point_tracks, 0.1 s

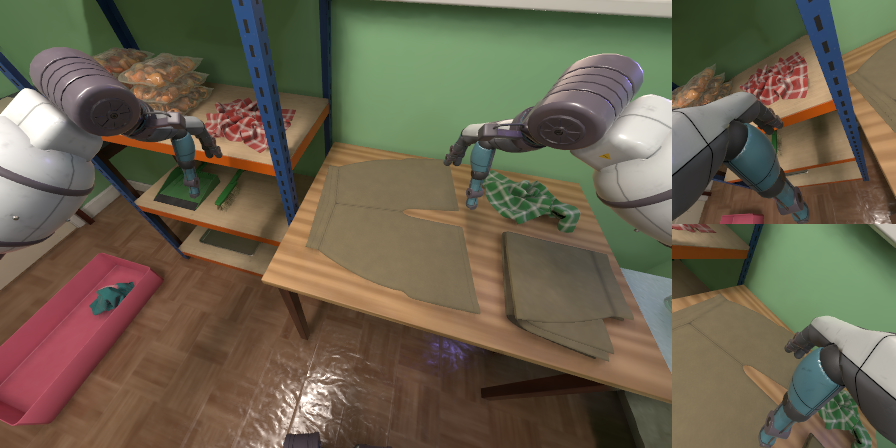R 288 -104 550, 0 62 78, 0 -78 62, 119, tips 21 -14 152, 30 130 154, 6 130 155. L -315 -130 574, 0 62 78, 0 78 -62, 119, tips 21 14 152, 30 -130 154, 6 -130 154. Base. Head 0 52. Camera 1386, 0 -62 -78
0: (486.5, 129.2, 0.456)
1: (471.3, 199.6, 0.507)
2: (451.5, 158.9, 0.593)
3: (0.021, -0.014, 0.152)
4: (0.030, 0.130, 0.154)
5: (0.006, 0.130, 0.155)
10: (177.7, 120.7, 0.480)
11: (192.9, 188.8, 0.531)
12: (212.8, 151.2, 0.617)
13: (0.021, 0.014, 0.152)
14: (0.030, -0.130, 0.154)
15: (0.006, -0.130, 0.154)
base: (0.000, 0.000, 0.000)
head: (0.001, 0.902)

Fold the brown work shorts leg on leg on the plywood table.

0: (487.1, 129.3, 0.455)
1: (471.7, 199.7, 0.506)
2: (451.9, 158.9, 0.592)
10: (177.8, 120.6, 0.479)
11: (192.9, 188.8, 0.530)
12: (212.8, 151.1, 0.616)
base: (-0.016, -0.032, -0.017)
